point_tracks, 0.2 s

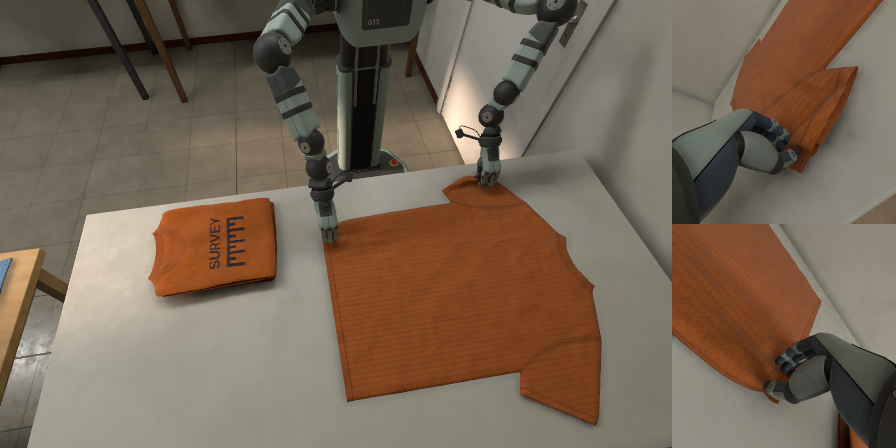R -13 24 1061, 3 55 83, 16 82 -55, 24, tips 12 20 105, 17 58 105, 4 57 105, -10 56 102. L 459 -140 1159, 0 54 84, -17 -83 53, 6, tips 13 -32 103, 18 -50 104, 3 -52 104, -10 -49 102. Base. Camera 1701, -2 -54 -84
0: (328.9, 207.1, 0.961)
1: (329.6, 225.0, 1.073)
2: (331.9, 237.6, 1.049)
3: (0.012, 0.020, 0.105)
4: (0.017, 0.058, 0.105)
5: (0.004, 0.057, 0.105)
6: (-0.010, 0.056, 0.102)
10: (492.5, 152.7, 1.058)
11: (477.4, 176.0, 1.166)
12: (480.4, 182.1, 1.152)
13: (0.013, -0.032, 0.103)
14: (0.018, -0.050, 0.104)
15: (0.003, -0.052, 0.104)
16: (-0.010, -0.049, 0.102)
base: (0.000, 0.000, 0.000)

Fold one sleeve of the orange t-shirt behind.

0: (328.8, 207.9, 0.964)
1: (330.0, 228.8, 1.070)
2: (331.0, 234.5, 1.059)
3: (0.014, 0.041, 0.099)
4: (0.017, 0.046, 0.102)
5: (0.004, 0.051, 0.103)
6: (-0.010, 0.051, 0.102)
10: (492.1, 153.4, 1.061)
11: (476.5, 175.3, 1.172)
12: (480.6, 183.6, 1.154)
13: (0.012, -0.025, 0.104)
14: (0.018, -0.054, 0.105)
15: (0.003, -0.054, 0.105)
16: (-0.010, -0.054, 0.102)
